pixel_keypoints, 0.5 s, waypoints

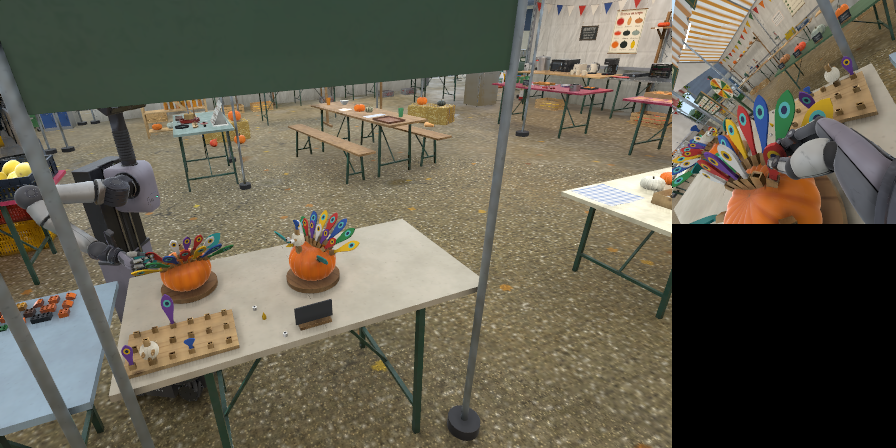R -717 126 1507, 89 -16 43, 43 62 -65, 2, tips 13 32 105, 21 46 106, 4 47 105, -9 36 47. Base. Camera 936, -5 -90 -43

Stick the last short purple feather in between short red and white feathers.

R278555495313539501314552489t500486499i499514499m500512500r500499503 B500500500
